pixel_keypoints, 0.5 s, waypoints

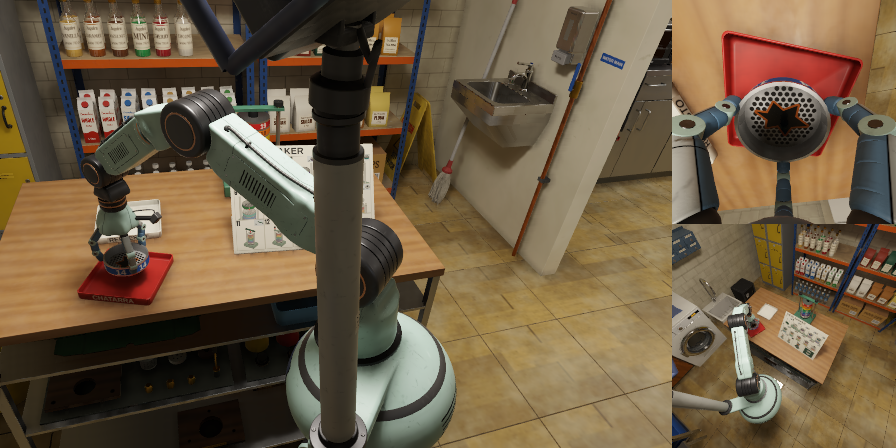R -531 80 1212, -7 82 57, -39 50 -77, 99, tips 0 -60 147, 49 28 147, -49 27 146. Base. Camera 879, 8 -82 -57

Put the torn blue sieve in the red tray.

R283502514305542509276577519t499517499i479489498m522486497 B500500500
